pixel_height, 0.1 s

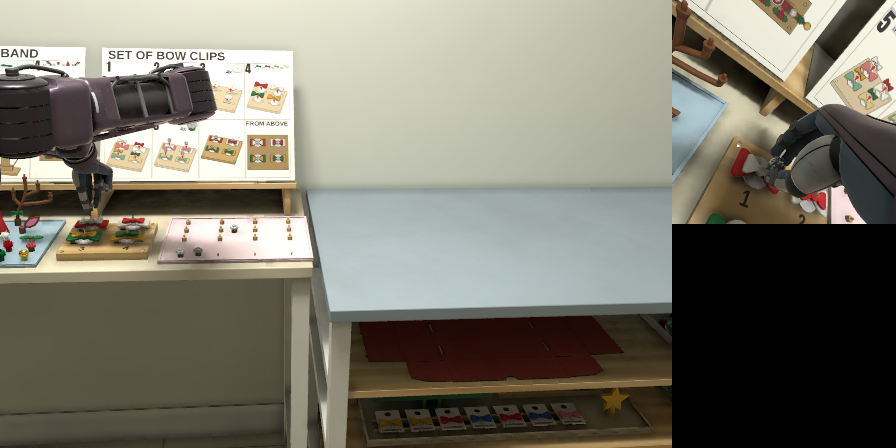R -488 503 1289, -1 100 -6, 7 6 100, 12, tips 13 27 105, 20 52 105, 5 52 106, -8 35 52, -18 33 48. Base. Camera 578, 1 38 92, 100 -3 0

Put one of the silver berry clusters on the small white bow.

R088205069503499500488t500504499i499499500m500497499r500500500l500500500 B500500500
